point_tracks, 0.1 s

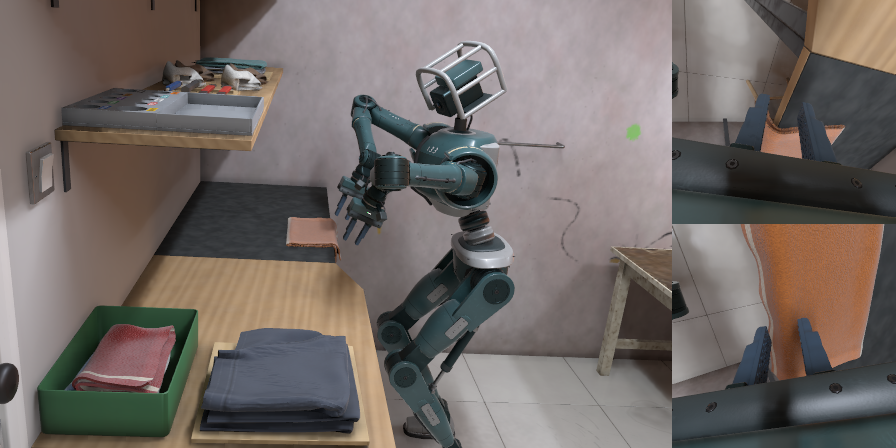R 23 -34 2183, -44 86 25, -88 -37 -29, 29. L 50 45 1974, -45 82 36, -89 -37 -27, 31. Base. Camera 1516, 6 -95 -31
0: (357.5, 182.3, 2.153)
1: (348.0, 215.8, 2.190)
2: (335.4, 210.5, 2.176)
10: (369.2, 205.2, 1.931)
11: (343.8, 234.4, 1.967)
12: (358.2, 240.3, 1.981)
base: (0.000, 0.000, 0.000)

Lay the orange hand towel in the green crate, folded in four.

0: (352.8, 181.5, 2.146)
1: (344.6, 215.1, 2.186)
2: (332.0, 210.8, 2.167)
10: (370.6, 208.4, 1.926)
11: (345.6, 236.3, 1.973)
12: (360.0, 240.9, 1.991)
